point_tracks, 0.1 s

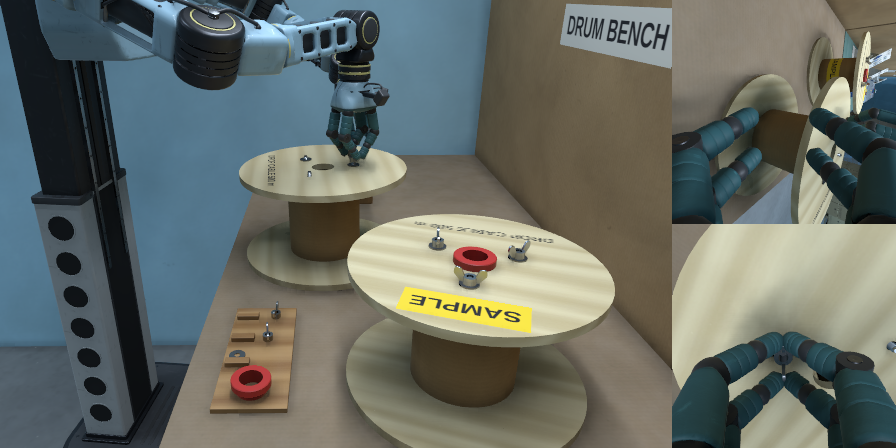R 33 -143 1038, 0 92 39, -80 23 -55, 0, tips 19 -7 131, 19 6 131, -19 7 131, -19 -7 131. L 68 -218 1250, 24 82 -53, 5 -55 -83, 38, tips 19 27 131, 19 -27 131, -19 -27 131, -19 27 131. Base. Camera 1299, 0 -92 -40
0: (353.1, 86.4, 0.991)
1: (356.1, 148.7, 1.043)
2: (348.0, 150.3, 1.032)
3: (0.019, -0.007, 0.131)
4: (0.019, 0.006, 0.131)
5: (-0.019, 0.007, 0.131)
6: (-0.019, -0.007, 0.131)
10: (351.0, 94.2, 1.313)
11: (365.4, 120.9, 1.226)
12: (363.0, 138.0, 1.274)
13: (0.019, 0.027, 0.131)
14: (0.019, -0.027, 0.131)
15: (-0.019, -0.027, 0.131)
16: (-0.019, 0.027, 0.131)
base: (0.000, 0.000, 0.000)

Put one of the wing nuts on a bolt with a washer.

0: (354.4, 86.7, 0.992)
1: (357.4, 148.9, 1.044)
2: (349.3, 150.5, 1.033)
3: (0.019, 0.005, 0.125)
4: (0.019, -0.014, 0.119)
5: (-0.019, -0.010, 0.121)
6: (-0.019, 0.010, 0.121)
10: (350.7, 94.0, 1.313)
11: (365.0, 120.6, 1.226)
12: (362.7, 137.9, 1.275)
13: (0.019, 0.028, 0.131)
14: (0.019, -0.028, 0.131)
15: (-0.019, -0.028, 0.130)
